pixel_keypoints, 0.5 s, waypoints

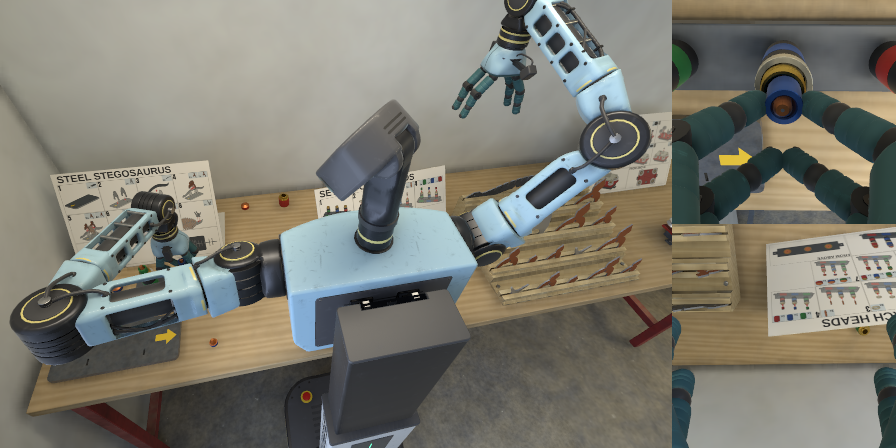R 345 -269 799, -5 68 73, -98 13 -18, 112, tips 19 -66 131, 19 66 131, -19 66 131, -19 -66 131. L -412 114 932, -5 68 73, 98 -12 18, 15, tips 19 16 130, 19 -16 130, -19 -7 127, -19 6 127. Base. Camera 922, 5 -68 -74

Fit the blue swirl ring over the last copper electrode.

R670242500674321500623326500 L333521507350564505342565508t500491497i500513495m500504498r500497498 B501500500
